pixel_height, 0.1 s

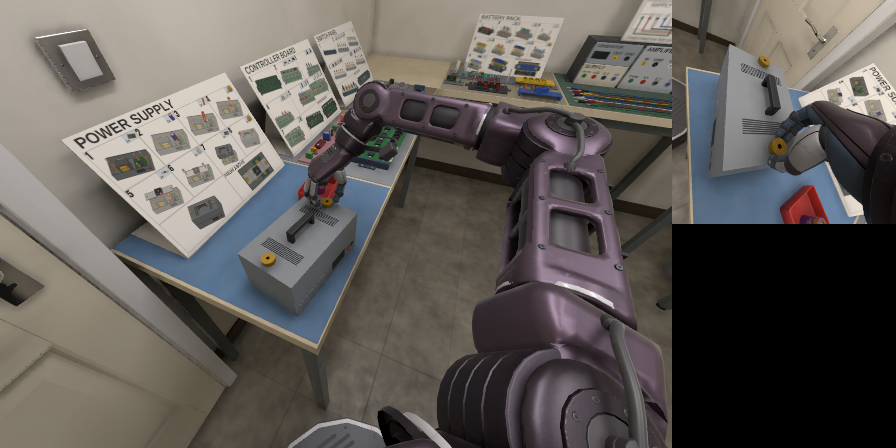R -19 351 411, 0 100 -1, -95 0 -33, 25, tips 12 20 105, 20 58 105, 6 59 105, -8 34 55, -18 33 49. Base. Head -31 46. Camera 482, 0 72 70, 100 0 0

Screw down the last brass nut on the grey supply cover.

R326199130501467500501t500500499i500500500m500500500r500500500l500500501 B500500500
